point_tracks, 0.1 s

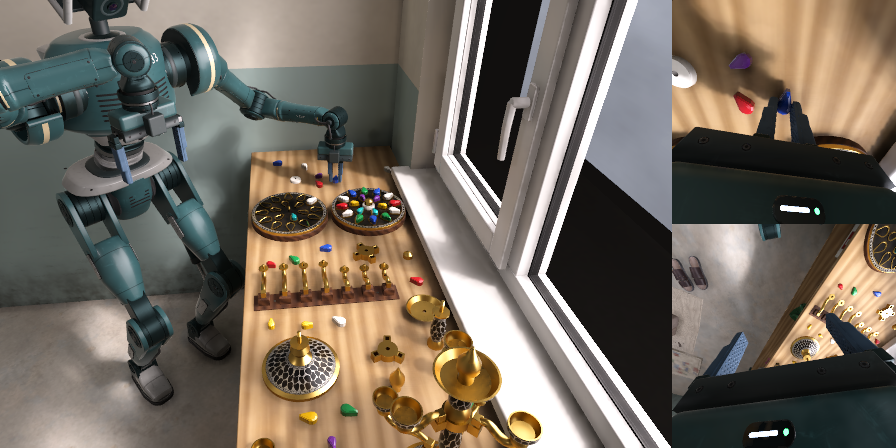R -352 -115 935, 0 82 57, 65 -43 62, 110. L -2 -154 1591, 0 82 57, 99 6 -9, 19. Base. Camera 1505, 0 -82 -57
0: (140.5, 105.2, 0.866)
1: (123.7, 176.7, 0.895)
2: (183.0, 152.9, 0.975)
10: (334.4, 143.6, 1.522)
11: (340.3, 177.0, 1.589)
12: (328.7, 176.4, 1.592)
base: (0.000, 0.000, 0.000)

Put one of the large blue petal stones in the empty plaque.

10: (333.3, 136.3, 1.501)
11: (337.8, 170.4, 1.568)
12: (328.4, 169.8, 1.571)
